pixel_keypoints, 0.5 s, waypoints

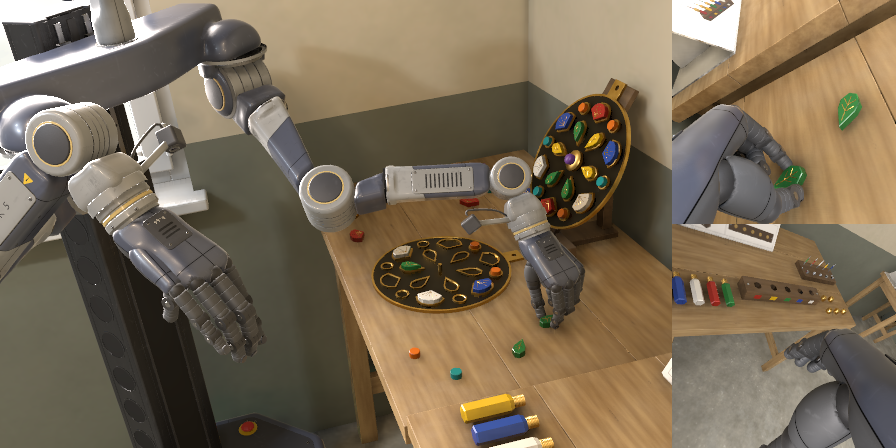R -133 107 774, 12 87 47, 84 16 -51, 96, tips 15 -12 123, 21 106 124, 4 106 125, -13 107 122, -28 104 102. L 350 153 1202, 12 88 47, -46 -37 81, 7, tips 15 -31 125, 15 -62 126, 6 -43 74, -10 -40 66, -21 -39 59. Base. Camera 752, -12 -88 -47

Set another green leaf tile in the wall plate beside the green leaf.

R351501500336630500418667500 L690512505686602503694609507t502481494i503517494m500500495r500500495l500500495 B500500500
